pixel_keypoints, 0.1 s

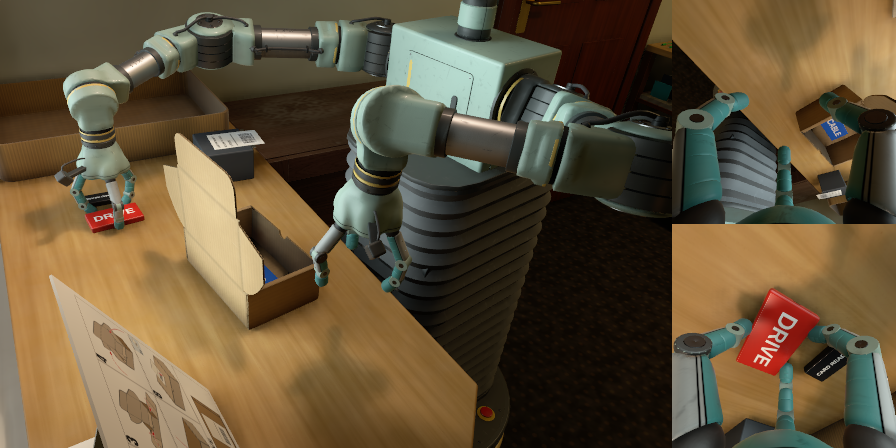R -444 -26 1125, -7 83 55, -55 -49 67, 65, tips 0 -48 146, 30 21 145, -31 21 145. L 27 60 806, -15 76 64, -84 24 -48, 89, tips 0 53 147, 45 -26 147, -45 -26 146. Base. Camera 1482, 6 -83 -55

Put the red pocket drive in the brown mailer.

R267398499282491504272467494t500514498i497491499m502491499 L533463500486577501547547499t500500500i500500500m500500500 B500500500
